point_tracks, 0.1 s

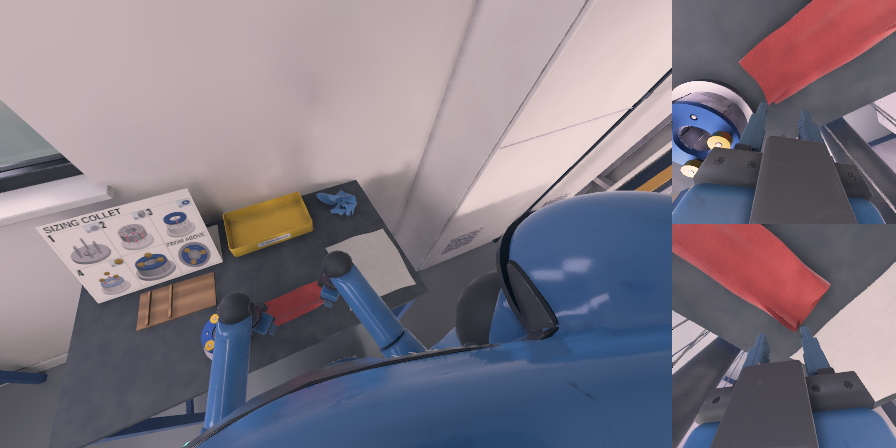R -15 238 799, -8 59 80, 35 -73 58, 46. L -218 315 743, 5 54 84, 95 24 -21, 45. Base. Camera 848, 0 -58 -81
0: (333.3, 280.5, 0.703)
1: (326.8, 304.6, 0.779)
2: (334.1, 286.4, 0.818)
10: (250.5, 317.3, 0.643)
11: (273.5, 329.1, 0.737)
12: (254.6, 322.1, 0.750)
base: (0.000, 0.000, 0.000)

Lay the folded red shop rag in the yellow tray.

0: (332.6, 278.1, 0.706)
1: (325.0, 301.7, 0.783)
2: (334.7, 284.7, 0.820)
10: (249.8, 314.5, 0.646)
11: (273.4, 324.9, 0.742)
12: (253.4, 321.0, 0.752)
